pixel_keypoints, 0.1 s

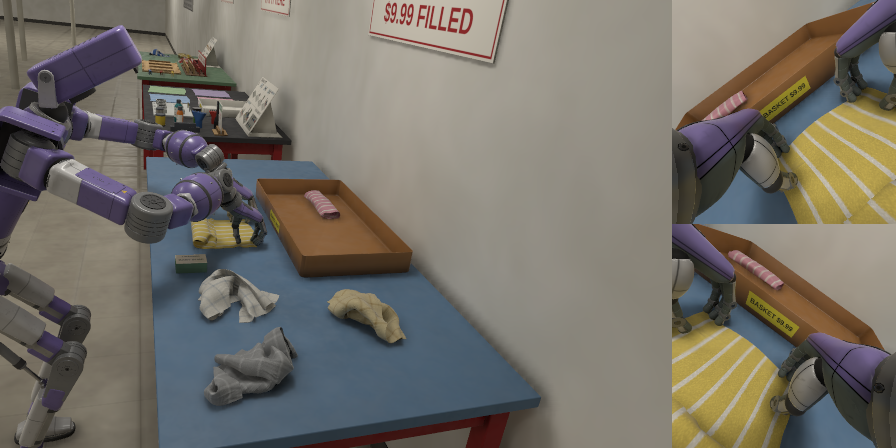R -273 46 1618, -15 89 43, 89 -7 45, 31, tips 15 23 125, 21 69 126, 4 71 125, -13 70 122. L -319 -17 1759, -11 94 31, -98 -5 -18, 32, tips 15 -23 124, 21 -70 125, 4 -71 125, -13 -70 122. Base. Camera 694, 12 -92 -37

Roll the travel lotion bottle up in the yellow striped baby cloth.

R413470501403524502416522499t500506500i500494500m500495500r500495500 L405441501397492502410493501t500496500i500505500m500505500r500506500 B500500500
